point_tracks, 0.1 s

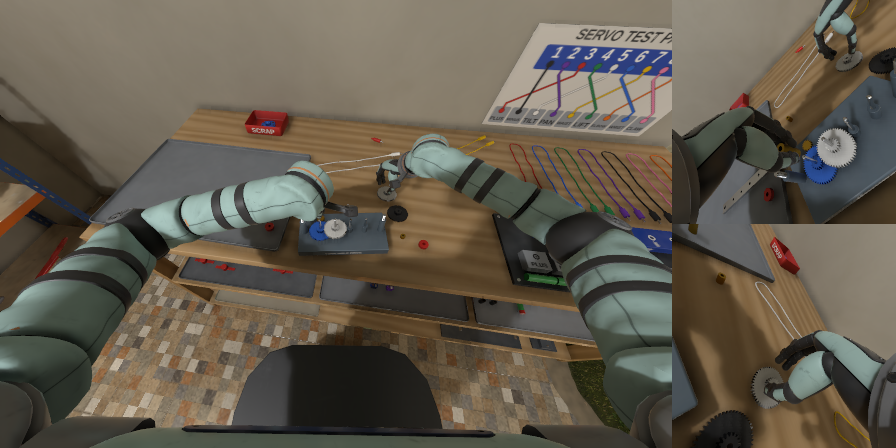R 150 -115 676, 0 56 83, -42 -75 51, 30, tips 13 18 105, 20 61 106, 5 61 106. L -40 -31 544, 0 56 83, 3 83 -56, 5, tips 12 -29 105, 20 -45 105, 5 -49 105. Base. Head 1 48. Camera 549, 0 -56 -83
0: (393.3, 152.0, 0.577)
1: (389.3, 190.4, 0.663)
2: (380.4, 179.5, 0.689)
3: (0.013, 0.018, 0.105)
4: (0.020, 0.061, 0.106)
5: (0.005, 0.061, 0.106)
10: (314.9, 173.4, 0.445)
11: (318.3, 214.5, 0.537)
12: (318.4, 206.2, 0.551)
13: (0.012, -0.029, 0.105)
14: (0.020, -0.045, 0.105)
15: (0.005, -0.049, 0.105)
base: (0.000, 0.000, 0.000)
head: (0.013, 0.837)

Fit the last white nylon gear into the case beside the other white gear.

0: (396.1, 152.8, 0.594)
1: (392.0, 190.1, 0.680)
2: (382.8, 179.6, 0.706)
4: (0.020, 0.060, 0.106)
10: (314.6, 176.5, 0.451)
11: (318.1, 215.7, 0.545)
12: (318.2, 209.2, 0.556)
13: (0.012, -0.036, 0.103)
14: (0.019, -0.043, 0.105)
15: (0.005, -0.044, 0.102)
